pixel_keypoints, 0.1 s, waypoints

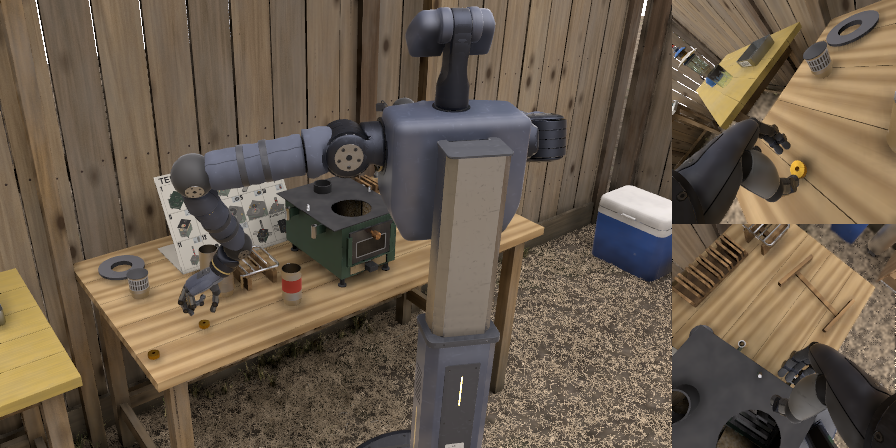R 137 -144 2134, -57 81 14, 59 29 75, 28, tips 15 25 124, 21 68 125, 4 69 125, -13 69 122, -28 71 109. L -354 224 1862, -1 89 46, 99 -3 10, 40, tips 15 -20 124, 24 -74 125, 6 -74 126, -10 -40 67, -22 -39 59. Base. Camera 1836, 1 -89 -46

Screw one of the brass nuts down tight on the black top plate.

R567379500541425502547430499t500500500i500500500m500500501r500501499l500500500 L363579505380635505355637505t500501500i500500500m500500500r500500500l500500501 B500500500
